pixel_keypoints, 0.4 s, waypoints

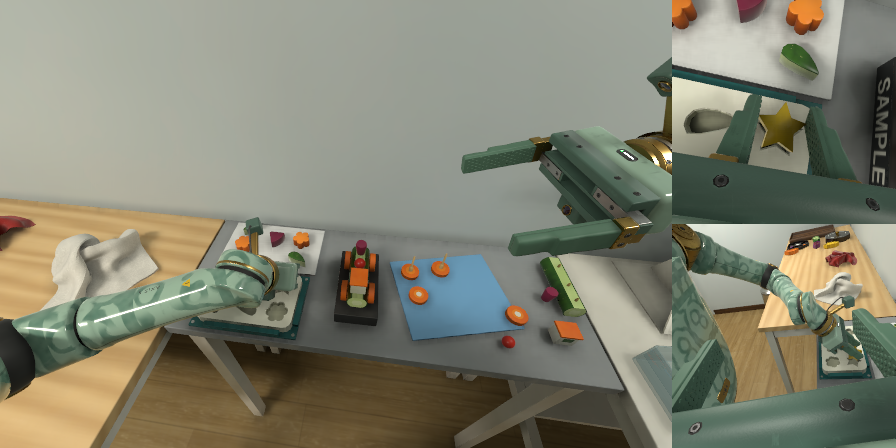R 158 -27 284, -98 17 11, -4 -71 70, 110. L -118 100 619, 9 10 99, 99 9 -10, 39. Base. Camera 580, 0 -71 -70

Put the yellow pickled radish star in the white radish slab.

R790426500692534500634404500 L427583520457577517435574515 B500500500
